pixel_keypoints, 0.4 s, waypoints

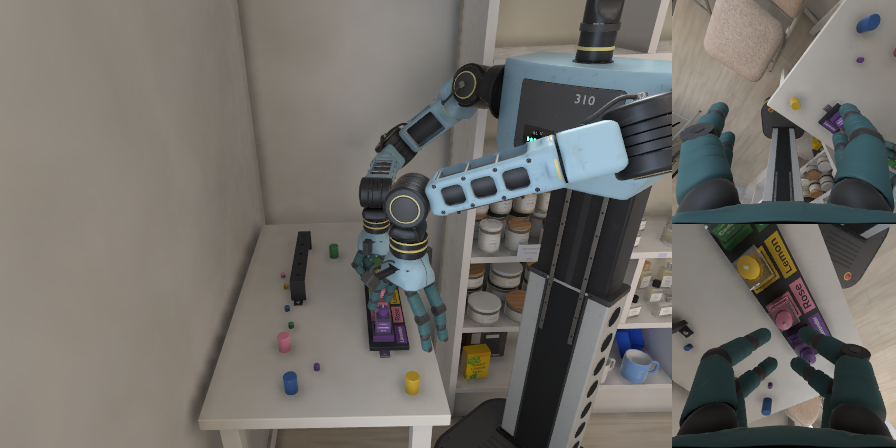R 97 128 1065, 5 89 46, 84 21 -50, 28, tips 18 -21 130, 19 23 131, -19 15 128, -19 -15 128. L 119 160 766, 4 89 46, -59 -35 73, 112, tips 19 66 131, 19 -66 131, -19 -66 131, -19 66 131. Base. Camera 741, -4 -89 -46

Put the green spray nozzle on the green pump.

R539495486529558489549567485t501497500i500501500m500508503r500492502 L570549500543611500597669500 B500500500
